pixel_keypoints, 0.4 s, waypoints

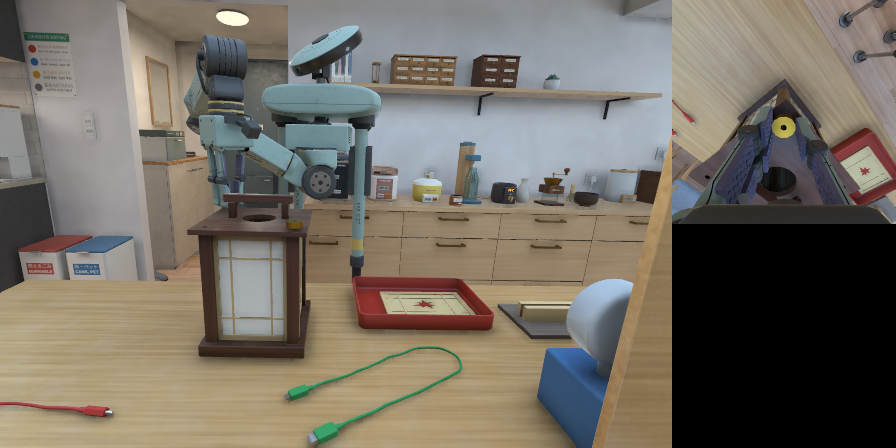R -205 -54 663, -3 97 24, 62 -17 77, 24. Base. Camera 1159, 3 -97 -24

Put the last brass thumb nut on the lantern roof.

R391363500386461481400454516 B500500500
